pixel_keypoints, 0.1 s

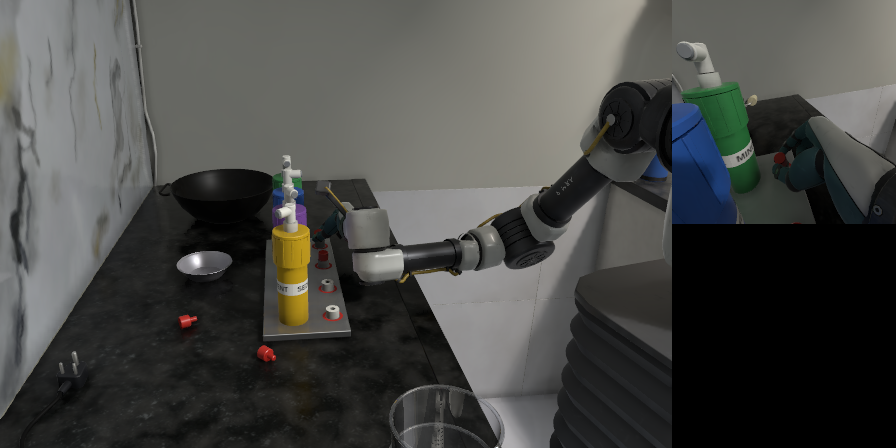R -33 20 1170, -61 43 67, 39 -57 72, 5, tips 16 34 124, 16 63 125, 7 45 63, -10 43 56, -22 42 51. Base. Camera 503, 0 -93 -37

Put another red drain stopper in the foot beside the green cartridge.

R522471512482516505486510502t502516495i503482493m500500501r500500500l500500501 B500500500
